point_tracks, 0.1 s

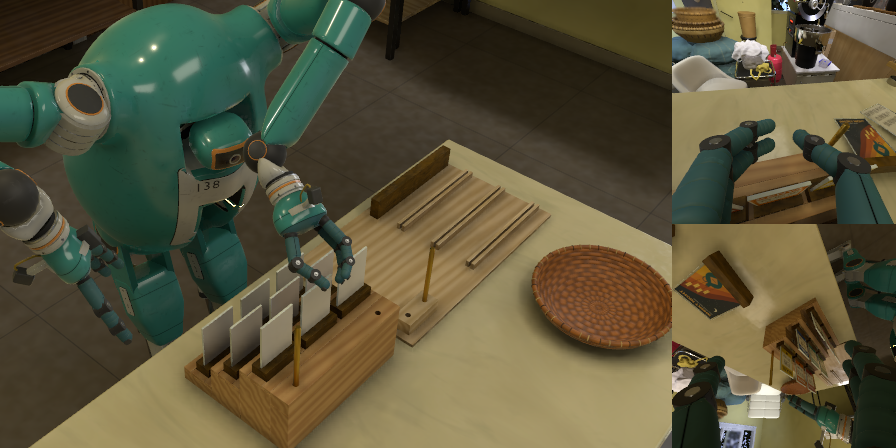R -318 107 1301, 41 60 68, -31 -61 73, 126, tips 0 -75 146, 12 74 147, -12 74 147. L -7 84 1438, 47 86 -20, -80 33 -50, 19, tips 0 18 146, 12 -18 147, -12 -17 146. Base. Camera 2025, 5 -77 -64
0: (63.8, 248.8, 1.219)
1: (122.1, 332.6, 1.248)
2: (108.6, 264.4, 1.354)
3: (0.000, -0.075, 0.146)
4: (0.012, 0.074, 0.147)
5: (-0.012, 0.074, 0.147)
10: (295.9, 211.2, 1.462)
11: (320.9, 279.8, 1.429)
12: (340.3, 271.2, 1.448)
13: (0.000, 0.018, 0.146)
14: (0.012, -0.018, 0.147)
15: (-0.012, -0.017, 0.146)
base: (0.000, 0.000, 0.000)

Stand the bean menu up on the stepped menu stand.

0: (63.9, 249.0, 1.219)
1: (122.2, 332.8, 1.248)
2: (108.7, 264.7, 1.354)
10: (309.6, 201.2, 1.502)
11: (342.0, 264.0, 1.468)
12: (359.1, 254.4, 1.488)
13: (0.000, 0.018, 0.145)
14: (0.012, -0.017, 0.146)
15: (-0.012, -0.018, 0.146)
